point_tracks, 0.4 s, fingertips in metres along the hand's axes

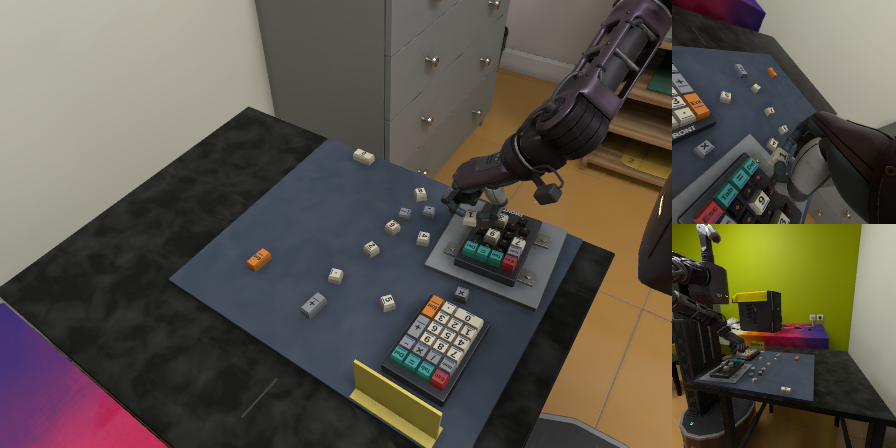R 199 -10 770, 6 69 72, -92 -24 30, 7, tips 14 25 90, 15 52 92, 6 37 58, -8 35 51, -18 34 46. Base. Camera 665, -6 -69 -72
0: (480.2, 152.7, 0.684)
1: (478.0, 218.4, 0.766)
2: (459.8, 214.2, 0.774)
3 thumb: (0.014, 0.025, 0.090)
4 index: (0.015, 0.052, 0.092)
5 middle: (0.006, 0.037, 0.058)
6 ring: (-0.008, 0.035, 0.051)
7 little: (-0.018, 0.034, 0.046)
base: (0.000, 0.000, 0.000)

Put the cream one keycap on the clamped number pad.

0: (531.4, 154.3, 0.703)
1: (521.7, 218.0, 0.786)
2: (508.5, 213.9, 0.794)
3 thumb: (0.014, 0.027, 0.090)
4 index: (0.015, 0.048, 0.090)
6 ring: (-0.009, 0.034, 0.052)
